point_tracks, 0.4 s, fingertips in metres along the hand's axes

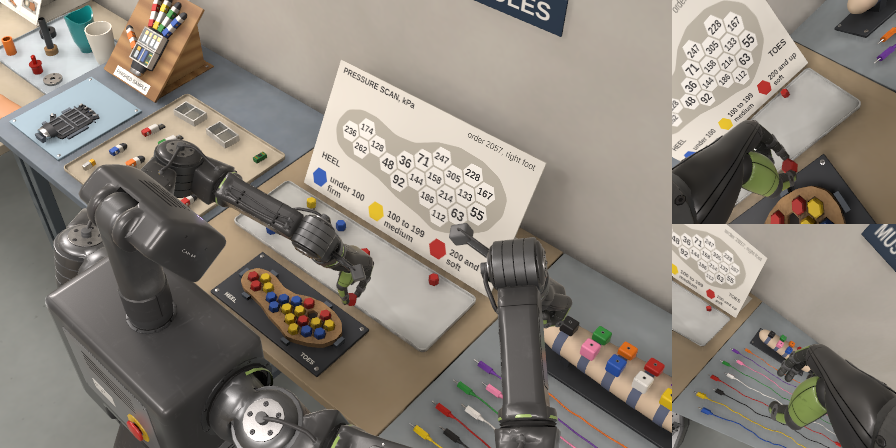R 271 154 1255, -11 77 63, 71 -38 59, 38, tips 15 21 124, 24 73 125, 6 73 125, -10 40 66, -21 39 59. L 32 142 1687, -7 78 63, -74 38 -56, 7, tips 15 -31 125, 15 -62 126, 7 -44 69, -10 -41 61, -22 -40 55. Base. Camera 1373, -4 -70 -71
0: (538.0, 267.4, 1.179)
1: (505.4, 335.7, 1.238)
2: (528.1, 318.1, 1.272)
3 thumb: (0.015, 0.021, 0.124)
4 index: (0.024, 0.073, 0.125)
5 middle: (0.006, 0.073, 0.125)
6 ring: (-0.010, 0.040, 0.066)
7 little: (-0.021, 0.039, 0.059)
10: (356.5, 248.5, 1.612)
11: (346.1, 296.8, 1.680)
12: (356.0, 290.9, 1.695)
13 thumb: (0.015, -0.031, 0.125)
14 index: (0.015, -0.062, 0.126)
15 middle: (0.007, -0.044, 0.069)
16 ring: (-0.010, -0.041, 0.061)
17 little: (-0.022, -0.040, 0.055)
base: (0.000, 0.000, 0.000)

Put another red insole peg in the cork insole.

0: (537.9, 267.1, 1.179)
1: (505.4, 335.5, 1.238)
2: (528.0, 317.9, 1.272)
4 index: (0.023, 0.074, 0.125)
6 ring: (-0.010, 0.040, 0.065)
10: (322.7, 250.9, 1.619)
11: (312.8, 299.6, 1.684)
12: (319.9, 295.5, 1.696)
13 thumb: (0.016, -0.036, 0.123)
14 index: (0.016, -0.057, 0.125)
16 ring: (-0.010, -0.041, 0.060)
